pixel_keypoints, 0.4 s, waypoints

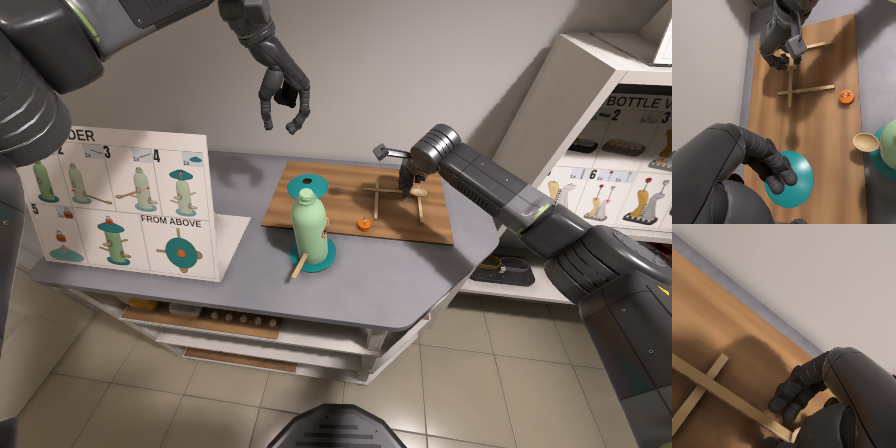R 189 -94 708, 1 66 75, 13 -75 65, 19, tips 15 30 125, 24 64 126, 7 64 126, -10 40 66, -22 39 59. L -106 -191 495, -30 73 61, -85 9 -53, 28, tips 15 -25 125, 23 -68 125, 7 -69 126, -10 -40 66, -21 -39 60. Base. Camera 506, 0 -66 -75

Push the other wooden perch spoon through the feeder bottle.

R577393504568455508567444500t500506500i500493500m500494500r500500500l500500500 L457244500t500500500i500500500m500500500r500500499l500500500
